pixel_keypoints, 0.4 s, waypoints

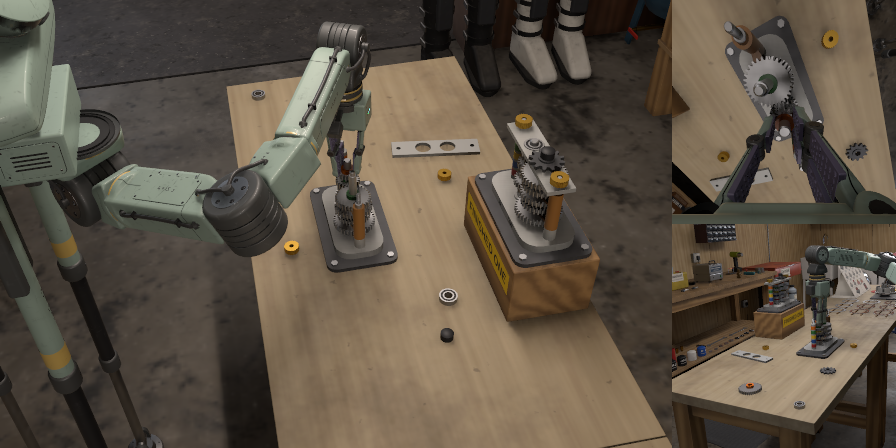R 21 -112 1483, 5 73 68, -97 -14 22, 22. Base. Camera 1054, -4 -74 -68

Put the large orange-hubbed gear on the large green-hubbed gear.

R508325499526409498495402500 B500500500
